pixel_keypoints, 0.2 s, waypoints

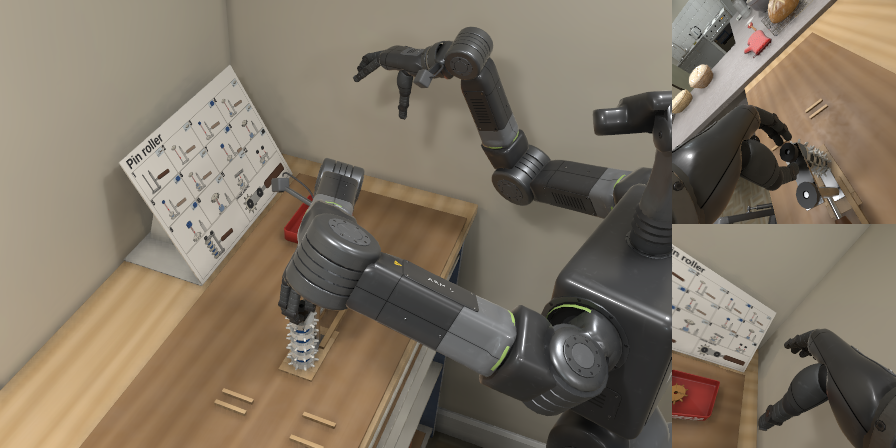R 89 -255 1509, -31 55 78, -72 -67 19, 96, tips 15 -12 123, 21 106 124, 4 106 125, -13 107 122, -28 104 102. L -58 137 1302, -2 76 64, 45 -57 69, 33, tips 15 -23 124, 24 -71 125, 6 -71 125, -10 -40 66, -22 -39 59. Base. Camera 1100, 1 -77 -64

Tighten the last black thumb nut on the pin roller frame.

R567240499565334500523278500t500500500i500500500r500500500 L464541500466601503464638497t500500500i501500500m500500500r500500500l501501499 B500500500
